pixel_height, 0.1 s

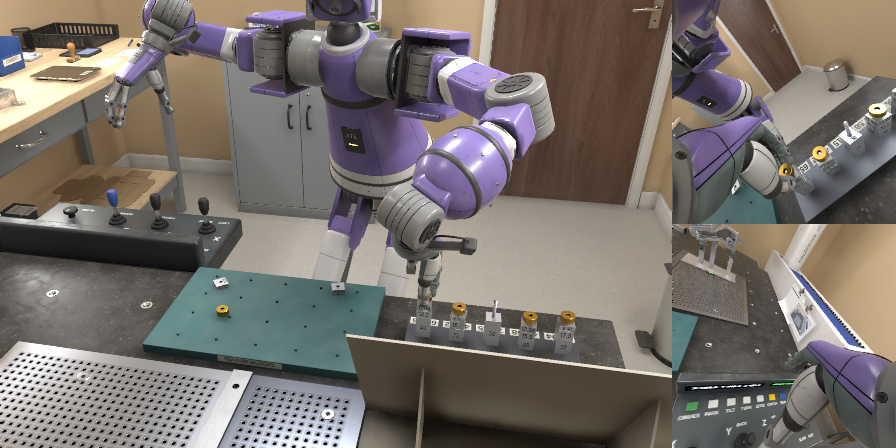R -409 423 1243, 0 100 0, -73 0 -68, 96, tips 15 -12 123, 21 106 124, 4 106 125, -13 107 122. L 139 588 825, 0 100 0, -28 0 -96, 14, tips 15 -32 124, 24 -60 126, 6 -61 125, -10 -42 56. Camera 695, -1 48 87, 100 1 0

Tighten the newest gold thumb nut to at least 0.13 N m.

R143114272 L425292106500497500499t500501500i500499500m500499500r500500500
